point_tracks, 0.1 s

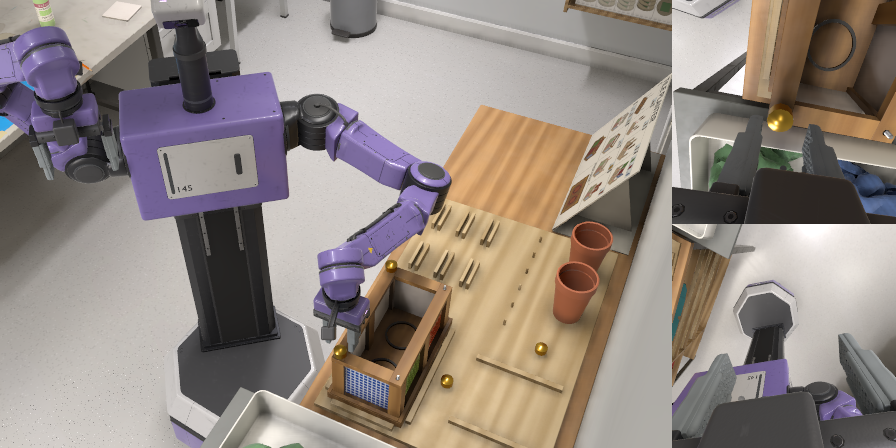R -420 -98 1296, 2 70 72, -98 16 -13, 94. L 12 223 1523, 1 70 71, 90 30 -31, 38. Base. Camera 1454, -1 -70 -72
0: (61.7, 105.1, 1.210)
1: (116.0, 158.5, 1.303)
2: (45.6, 168.8, 1.288)
10: (340.5, 298.9, 1.437)
11: (354.6, 343.0, 1.514)
12: (327.6, 332.6, 1.532)
base: (0.000, 0.000, 0.000)

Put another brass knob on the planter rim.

0: (61.8, 105.0, 1.210)
1: (116.1, 158.4, 1.303)
2: (45.6, 168.7, 1.288)
10: (362.0, 290.6, 1.427)
11: (377.3, 332.5, 1.509)
12: (345.5, 328.1, 1.517)
